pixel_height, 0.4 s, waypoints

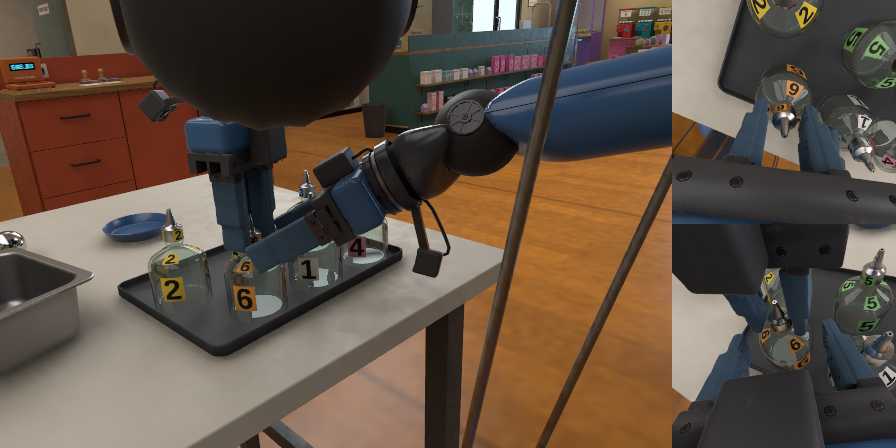R -71 193 494, -85 48 19, 22 0 98, 72. L -100 186 498, 0 100 0, 47 0 88, 32. Base. Camera 282, -2 34 94, 100 5 0

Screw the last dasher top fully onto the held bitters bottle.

R299227103 L244204127503497501500 B500500500
